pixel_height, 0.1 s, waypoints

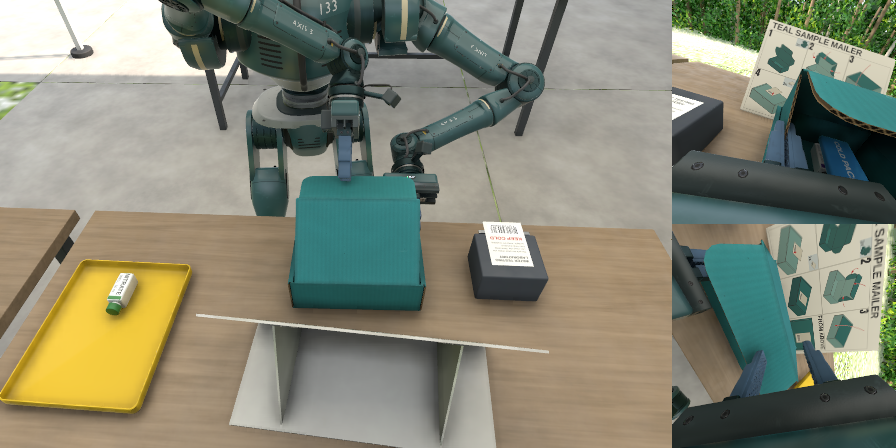R 3 518 621, -4 70 -71, -5 -71 -70, 52. L 135 622 582, -2 14 -99, -100 -5 1, 2. Base. Camera 731, -2 72 69, 100 3 0

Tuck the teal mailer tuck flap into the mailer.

R344174209501500500501 L413225110500500501498 B499500500
